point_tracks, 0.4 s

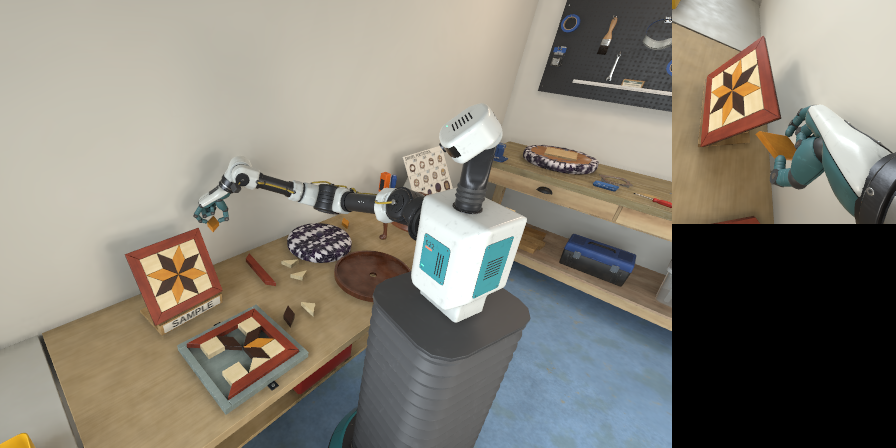R -431 -2 1252, -8 87 48, -96 6 -26, 21, tips 17 22 107, 17 70 108, 6 45 63, -10 42 56, -22 42 51. Base. Camera 884, 7 -87 -48
0: (208.7, 191.0, 1.194)
1: (218.1, 222.1, 1.258)
2: (205.7, 222.8, 1.247)
3: (0.017, 0.022, 0.107)
4: (0.017, 0.070, 0.108)
5: (0.006, 0.045, 0.063)
6: (-0.010, 0.042, 0.056)
7: (-0.022, 0.042, 0.051)
base: (0.000, 0.000, 0.000)

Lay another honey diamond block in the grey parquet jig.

0: (202.2, 194.6, 1.107)
1: (210.4, 227.9, 1.168)
2: (201.9, 228.5, 1.161)
3: (0.017, 0.028, 0.105)
4: (0.018, 0.063, 0.106)
6: (-0.010, 0.043, 0.056)
7: (-0.022, 0.042, 0.050)
